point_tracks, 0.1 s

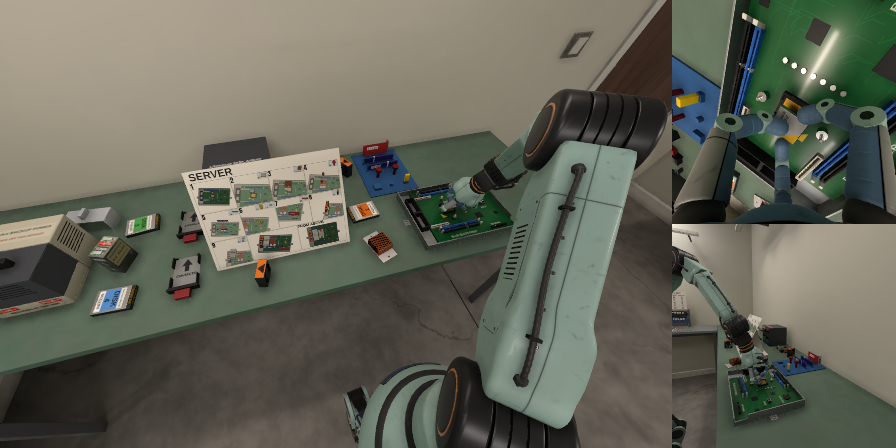R 399 -74 883, -14 27 95, 14 96 -25, 22, tips 0 -3 129, 24 11 131, -25 12 132. Base. Camera 695, 0 -61 -79
0: (470.6, 188.4, 0.768)
1: (446.9, 196.5, 0.888)
2: (449.9, 207.6, 0.878)
3: (0.000, -0.003, 0.129)
4: (0.024, 0.011, 0.131)
5: (-0.025, 0.012, 0.132)
base: (0.000, 0.000, 0.000)

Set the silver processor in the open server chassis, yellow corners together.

0: (470.0, 189.2, 0.773)
1: (446.9, 199.0, 0.891)
2: (448.8, 206.1, 0.884)
4: (0.017, 0.010, 0.129)
5: (-0.016, 0.010, 0.129)
